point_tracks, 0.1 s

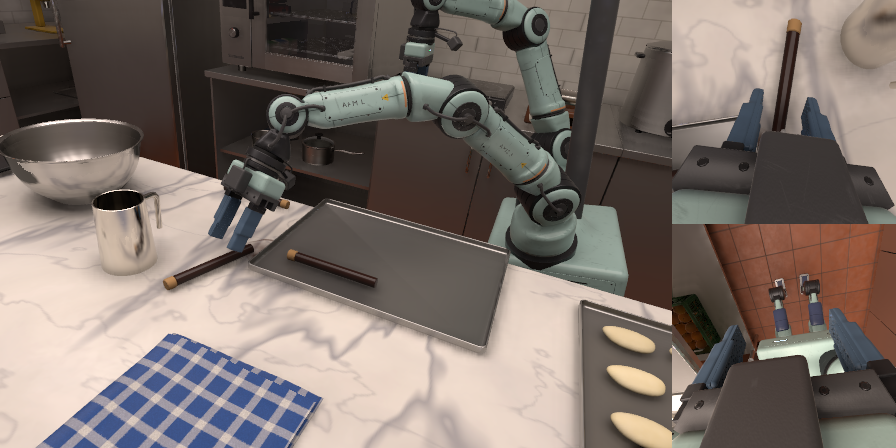R 197 -334 1136, -7 87 49, 43 -41 80, 94. L -182 22 745, -45 89 3, -73 -38 57, 44. Camera 448, 7 -87 -49
0: (419.9, 42.3, 1.077)
1: (405.3, 96.6, 1.090)
2: (418.4, 88.6, 1.182)
10: (258.4, 172.0, 0.742)
11: (215.5, 228.6, 0.763)
12: (237.9, 243.9, 0.726)

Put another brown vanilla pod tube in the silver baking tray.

0: (420.0, 42.3, 1.078)
1: (405.4, 96.6, 1.091)
2: (418.4, 88.6, 1.182)
10: (258.1, 172.7, 0.742)
11: (215.1, 229.3, 0.763)
12: (237.6, 244.6, 0.727)
